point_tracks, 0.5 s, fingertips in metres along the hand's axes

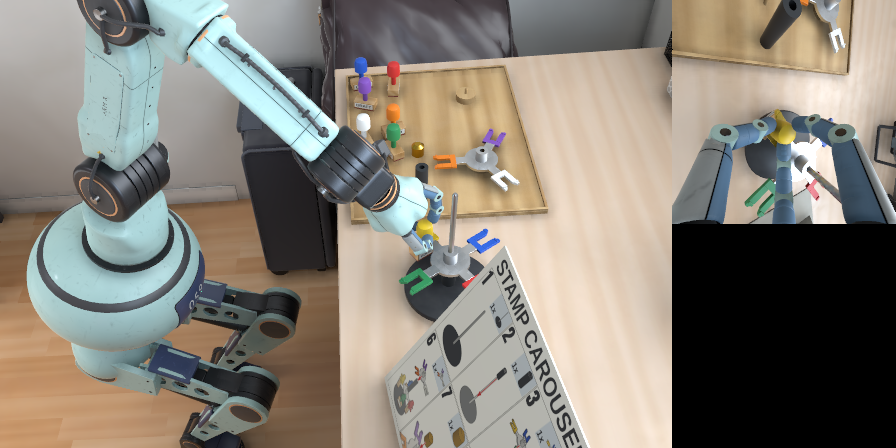R 136 4 1078, 49 32 81, 82 14 -55, 22, tips 0 -19 146, 17 9 146, -17 10 146. Base. Camera 1644, -7 -67 -74
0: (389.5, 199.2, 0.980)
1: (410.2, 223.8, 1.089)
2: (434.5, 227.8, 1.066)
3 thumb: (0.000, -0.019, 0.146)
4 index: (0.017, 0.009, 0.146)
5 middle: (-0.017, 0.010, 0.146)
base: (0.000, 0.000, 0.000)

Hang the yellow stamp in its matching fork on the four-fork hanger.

0: (394.9, 186.1, 0.997)
1: (426.4, 218.5, 1.092)
2: (439.5, 224.1, 1.073)
3 thumb: (0.000, -0.011, 0.143)
4 index: (0.008, 0.004, 0.142)
5 middle: (-0.008, 0.005, 0.141)
